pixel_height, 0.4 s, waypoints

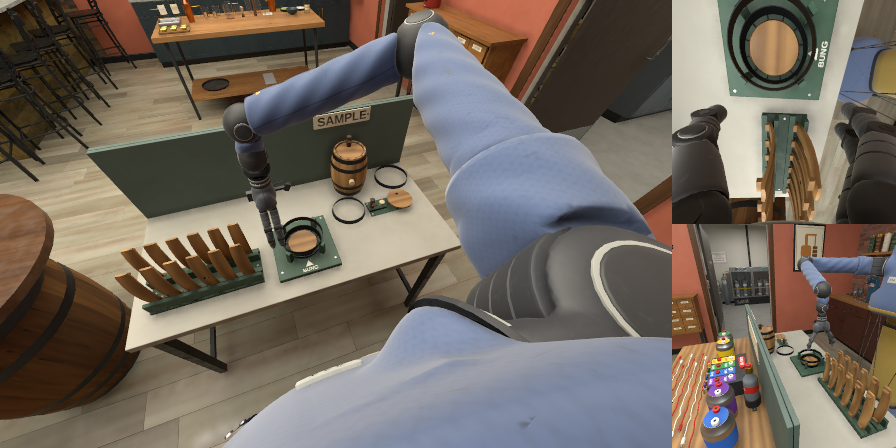R -220 672 532, 0 100 -6, 32 -6 -95, 151, tips 0 -88 177, 15 85 178, -15 84 178. Base. Camera 888, 0 79 62, 100 0 0

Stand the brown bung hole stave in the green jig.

R243224263494500497469t500513500i500478500m500481500 B500500500
